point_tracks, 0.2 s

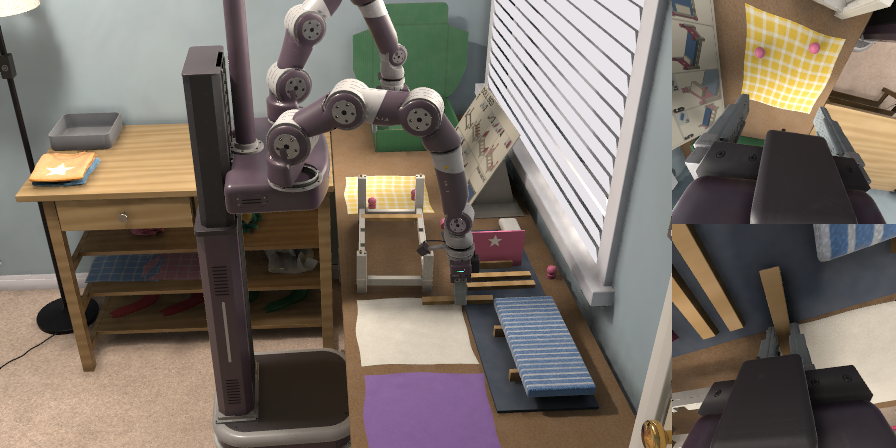R 306 180 1855, 9 87 49, -8 50 -86, 19. L 167 -292 2256, 2 87 50, -100 6 -7, 94. Base. Camera 1876, -2 -86 -50
0: (458.6, 254.7, 1.796)
1: (458.5, 291.3, 1.872)
2: (459.4, 300.5, 1.838)
10: (391.4, 87.3, 2.196)
11: (371.7, 126.6, 2.252)
12: (409.4, 124.7, 2.260)
base: (0.000, 0.000, 0.000)

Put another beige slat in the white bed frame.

0: (459.1, 246.1, 1.785)
1: (459.3, 285.5, 1.852)
2: (459.8, 290.2, 1.835)
